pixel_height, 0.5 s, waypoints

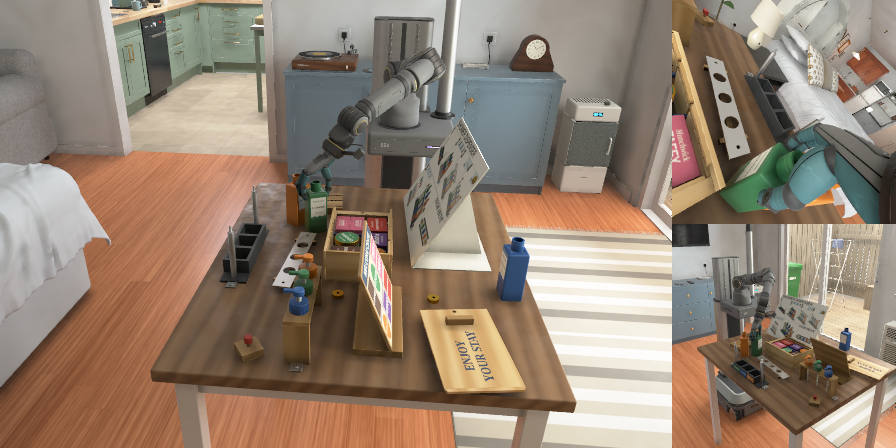R -48 584 1355, 0 100 0, -94 0 -33, 47, tips 13 9 105, 18 68 106, 3 68 105. Base. Camera 692, 1 44 90, 100 -1 0

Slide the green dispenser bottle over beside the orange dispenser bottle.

R315193108500500500507t500496500i500504500m500504500 B500500500
